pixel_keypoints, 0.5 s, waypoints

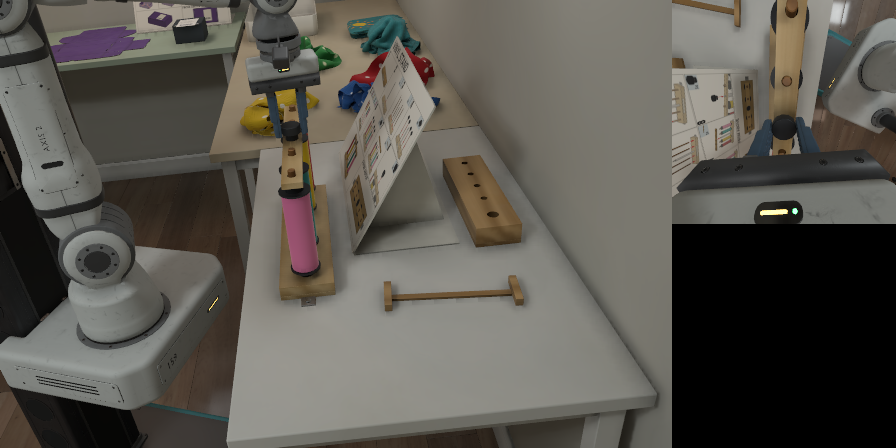R -76 -162 1023, 9 84 53, -97 18 -13, 33. Camera 623, -9 -85 -53

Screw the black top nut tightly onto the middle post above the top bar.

R444250500461361479448349520
